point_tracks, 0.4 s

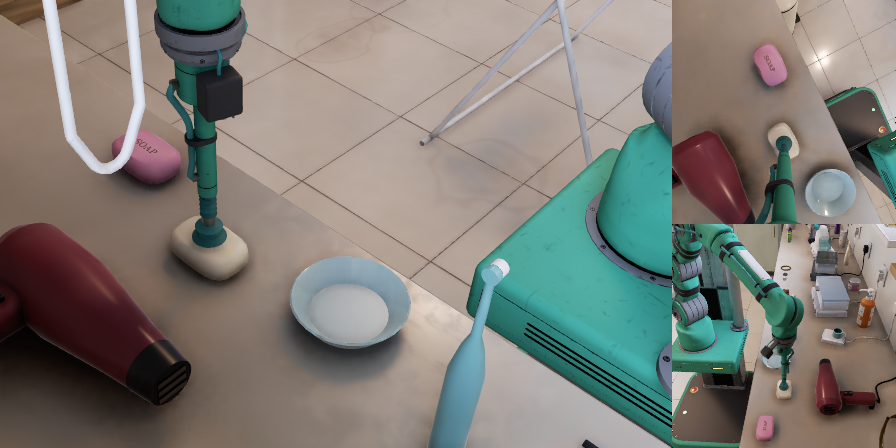R -120 11 837, -6 74 67, 86 -30 42, 40. Camera 1425, 7 -74 -67
0: (204.1, 132.6, 0.757)
1: (179.1, 244.9, 0.825)
2: (237.0, 225.2, 0.850)

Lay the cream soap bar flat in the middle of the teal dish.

0: (204.4, 139.2, 0.762)
1: (199.1, 243.4, 0.839)
2: (218.3, 236.9, 0.847)
